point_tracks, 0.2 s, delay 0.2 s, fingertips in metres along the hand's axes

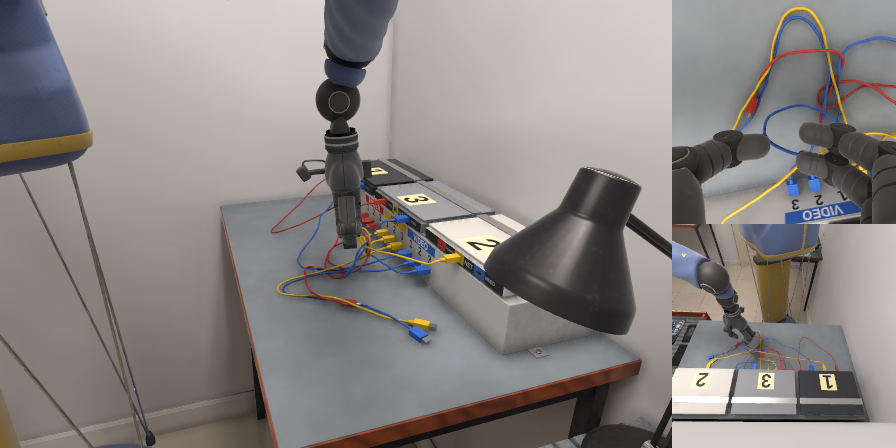R 27 30 878, 9 92 37, 1 -37 93, 25, tips 0 -25 158, 15 23 160, -15 22 160. Camera 464, -1 -93 -36
0: (343.9, 179.0, 0.833)
1: (349.3, 243.5, 0.857)
2: (348.9, 234.0, 0.898)
3 thumb: (0.000, -0.025, 0.158)
4 index: (0.015, 0.023, 0.160)
5 middle: (-0.015, 0.022, 0.160)

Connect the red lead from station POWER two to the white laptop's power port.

0: (339.0, 217.3, 0.819)
1: (343.5, 282.0, 0.842)
2: (344.6, 270.7, 0.884)
3 thumb: (0.000, -0.025, 0.159)
5 middle: (-0.015, 0.023, 0.160)
